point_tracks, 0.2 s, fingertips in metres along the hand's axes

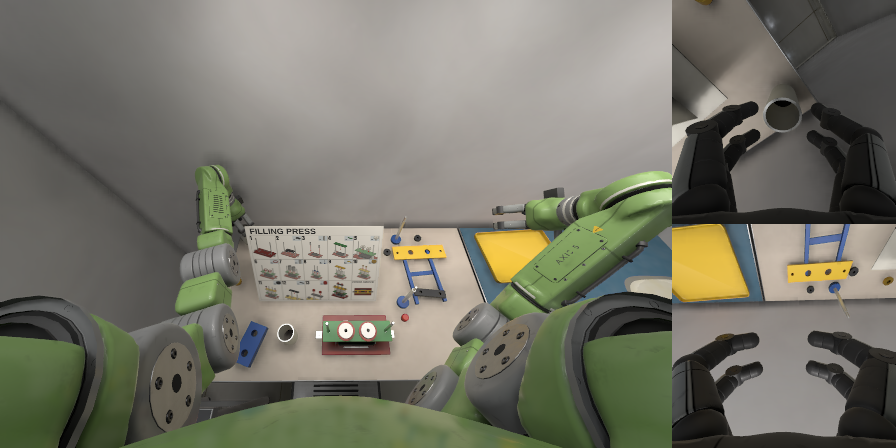R 457 -12 586, -1 7 100, -100 1 -1, 48, tips 18 -32 131, 18 32 131, -18 32 131, -18 -32 131. L -368 8 876, 0 56 83, -78 -52 36, 58, tips 19 37 147, 18 -37 147, -18 -37 146, -18 37 147. Base. Camera 1676, 0 -56 -83
0: (554.9, 213.1, 0.466)
1: (522.6, 218.4, 0.586)
2: (496.9, 218.6, 0.586)
3 thumb: (0.018, -0.032, 0.131)
4 index: (0.018, 0.032, 0.131)
5 middle: (-0.018, 0.032, 0.131)
6 ring: (-0.018, -0.032, 0.131)
10: (228.8, 205.8, 0.777)
11: (234.7, 219.8, 0.890)
12: (247.2, 230.3, 0.863)
13 thumb: (0.019, 0.037, 0.147)
14 index: (0.018, -0.037, 0.147)
15 middle: (-0.018, -0.037, 0.146)
16 ring: (-0.018, 0.037, 0.147)
base: (0.000, 0.000, 0.000)

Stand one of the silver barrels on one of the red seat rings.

0: (554.8, 213.0, 0.466)
1: (522.6, 218.4, 0.586)
2: (496.8, 218.6, 0.586)
10: (231.3, 210.2, 0.794)
11: (236.7, 223.4, 0.907)
12: (248.9, 233.9, 0.879)
13 thumb: (0.018, 0.038, 0.146)
15 middle: (-0.018, -0.037, 0.147)
16 ring: (-0.018, 0.037, 0.146)
